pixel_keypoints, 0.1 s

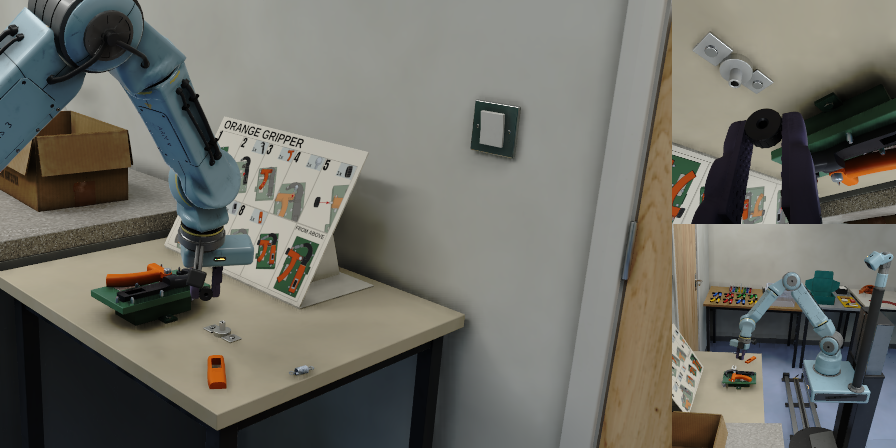R -212 101 1255, -13 85 51, -95 4 -31, 20. Base. Camera 544, 6 -96 -28

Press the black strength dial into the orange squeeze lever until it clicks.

R350457532355554529336556530 B500500500
